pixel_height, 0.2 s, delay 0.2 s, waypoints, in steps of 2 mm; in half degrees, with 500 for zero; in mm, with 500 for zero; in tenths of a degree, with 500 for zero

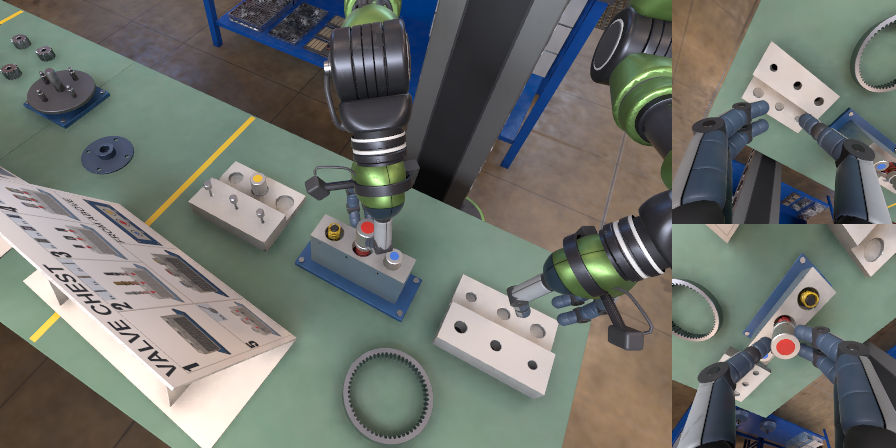R 64 489 302, 0 100 3, -27 -3 96, 24, tips 0 -21 145, 12 19 147, -12 21 146. L 286 488 187, 3 100 -1, -100 3 -1, 33, tips 0 25 146, 12 -24 147, -12 -24 147. Base. Camera 1490, 3 84 53, 100 -4 0

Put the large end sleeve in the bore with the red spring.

R364240482500499501486t500505498i500495498m500496499 L544308501500500499501t500501500i500500500m500500500 B500500500
